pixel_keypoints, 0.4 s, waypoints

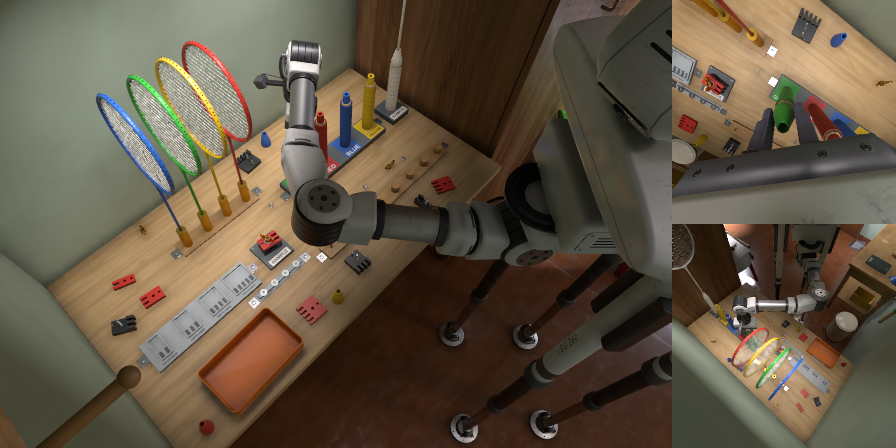R -105 -218 1156, -18 51 84, -2 -85 52, 28. Base. Camera 1092, 0 -52 -85

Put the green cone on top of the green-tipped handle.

R461317512456387506457353516 B500500500
